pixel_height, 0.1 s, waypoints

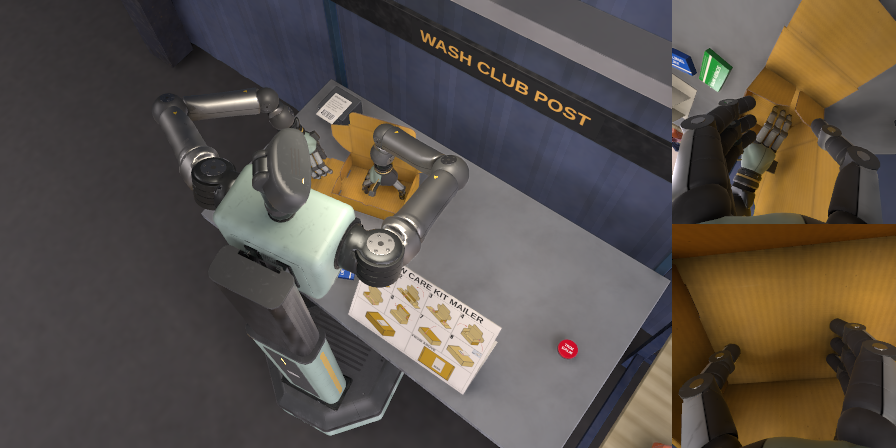R -38 1845 1025, -1 100 0, -91 -1 40, 107, tips 0 -62 145, 23 59 147, 0 62 147, -23 60 147. L -237 1730 1073, 43 88 -21, -5 26 96, 64, tips 0 42 145, 23 -40 147, 0 -40 147, -23 -41 147. Base. Camera 1864, -10 89 44, 99 11 0

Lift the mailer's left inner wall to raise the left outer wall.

R384192005500500500485t500507501i500503500m500499500r500499501 L312159125476461502491t500498500i500502500m500502500r500503500
